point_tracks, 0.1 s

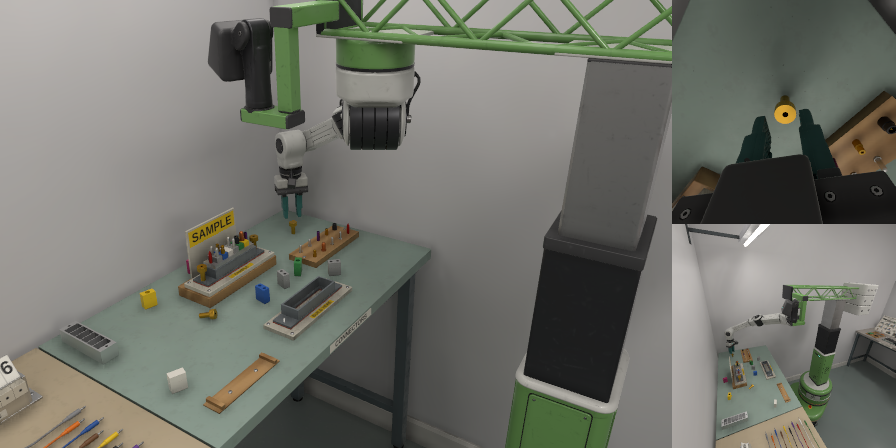R -137 -35 1814, 0 91 42, 96 -12 26, 31. Base. Camera 1614, -1 -90 -43
0: (289.9, 175.8, 1.763)
1: (283.1, 212.8, 1.807)
2: (299.2, 210.9, 1.821)
base: (0.000, 0.000, 0.000)

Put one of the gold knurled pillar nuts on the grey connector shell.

0: (289.9, 176.9, 1.765)
1: (283.2, 213.8, 1.809)
2: (299.2, 211.8, 1.822)
